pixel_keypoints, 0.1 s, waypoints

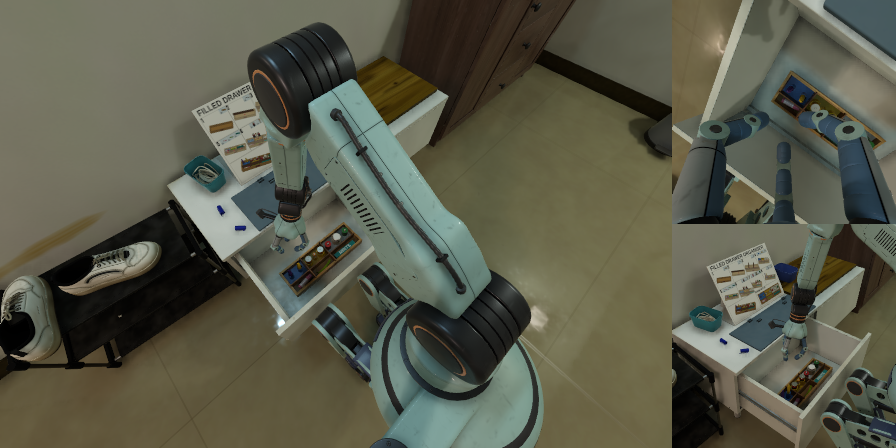R -152 68 840, -17 63 76, 68 -48 55, 39, tips 0 -28 147, 24 14 147, -24 13 147. Base. Camera 1048, 0 -47 -89

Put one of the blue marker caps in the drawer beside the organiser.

R446488487441533489451514493t500500500i500500500m500500501 B500500500
